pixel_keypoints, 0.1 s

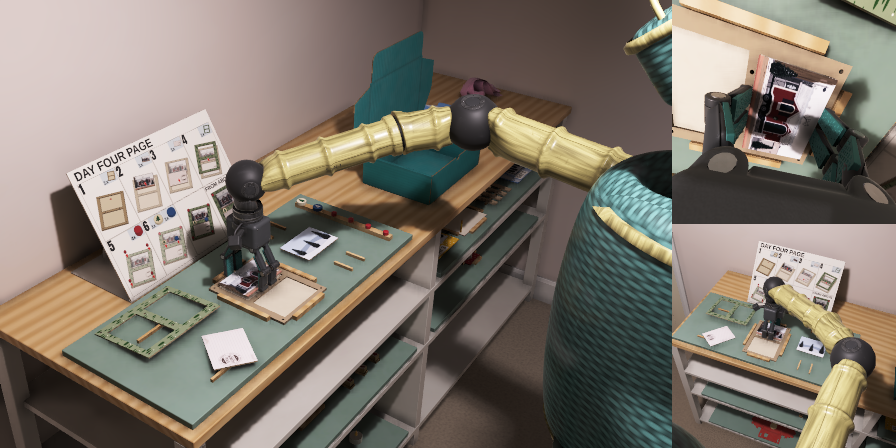R -187 111 1758, -3 86 51, -83 -31 47, 83. Camera 1044, 3 -86 -52

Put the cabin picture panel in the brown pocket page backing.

R412506501431587502397565500
